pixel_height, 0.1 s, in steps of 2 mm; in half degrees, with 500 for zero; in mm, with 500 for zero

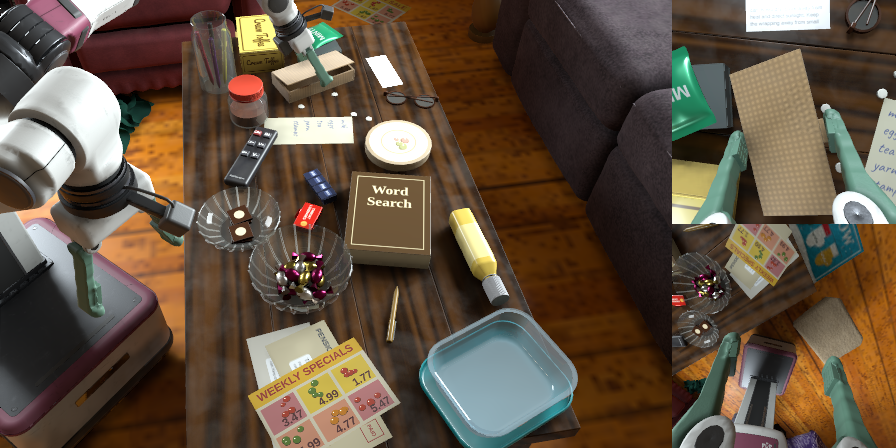R -220 543 397, 0 100 0, -58 0 -81, 100. L -48 842 1171, 36 92 13, 50 -8 -86, 92. Camera 1350, 0 76 65, 100 0 0

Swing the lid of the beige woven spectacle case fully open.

R132266404500500500500 L313067254500500500497
